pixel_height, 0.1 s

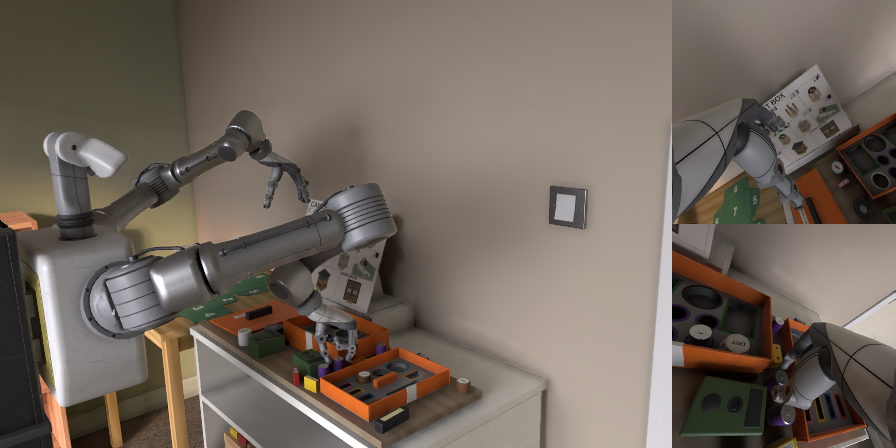R -18 594 1276, 0 100 0, 98 0 20, 17, tips 15 27 134, 17 74 135, 7 47 80, -11 43 71. L -146 277 1597, 0 100 0, -79 0 -61, 104, tips 9 10 133, 25 -112 135, 6 -113 135, -11 -113 131. Base. Camera 665, -1 21 98, 100 4 0

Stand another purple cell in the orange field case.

R338356069500500500494t501504500i500495500m500500501r500500500 L286200389 B500500500
